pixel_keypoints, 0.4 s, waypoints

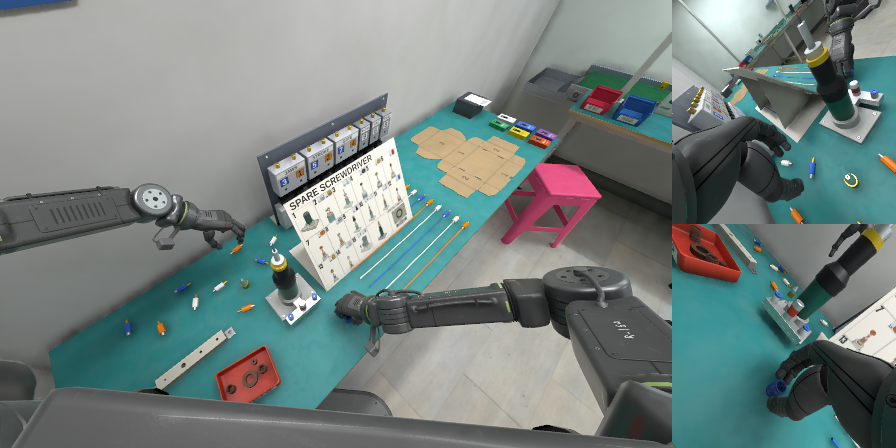R 34 252 672, 0 61 79, -83 -44 35, 23, tips 13 21 105, 20 58 105, 5 57 105, -8 34 55, -17 33 50. L -276 48 645, 2 64 77, -90 34 -27, 37, tips 13 -14 104, 20 -64 105, 5 -64 105, -8 -34 56, -18 -33 49. Base. Head 4 52. Camera 706, 0 -61 -79

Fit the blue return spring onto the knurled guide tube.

R514614502516643505507633498t500507500i500493500m500492500r500500500l500500500 L374479500380533498405519502t500500500i500500500m500500500r500500499l499500499 B500500500
